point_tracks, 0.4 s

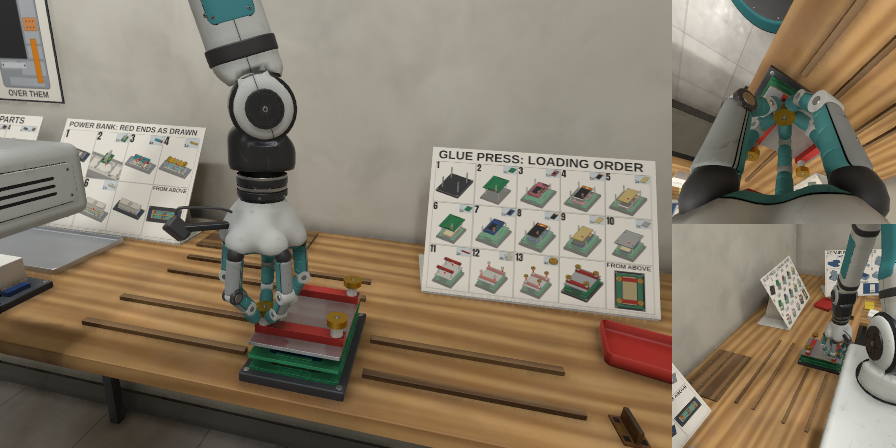R -94 109 506, -4 95 32, 54 -24 81, 21, tips 0 -18 146, 17 -7 145, 11 15 146, -10 16 146, -17 -5 145. Base. Camera 361, 4 -95 -32
0: (262.0, 219.1, 0.468)
1: (252.3, 312.5, 0.489)
2: (273.9, 299.5, 0.522)
3: (0.000, -0.018, 0.146)
4: (0.017, -0.007, 0.145)
5: (0.011, 0.015, 0.146)
6: (-0.010, 0.016, 0.146)
7: (-0.017, -0.005, 0.145)
base: (0.000, 0.000, 0.000)

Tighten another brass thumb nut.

0: (262.1, 218.0, 0.467)
1: (254.3, 307.2, 0.499)
2: (273.1, 302.4, 0.512)
3: (0.000, 0.000, 0.134)
4: (-0.007, 0.006, 0.128)
5: (-0.006, -0.007, 0.127)
6: (0.002, -0.009, 0.128)
7: (0.007, 0.000, 0.129)
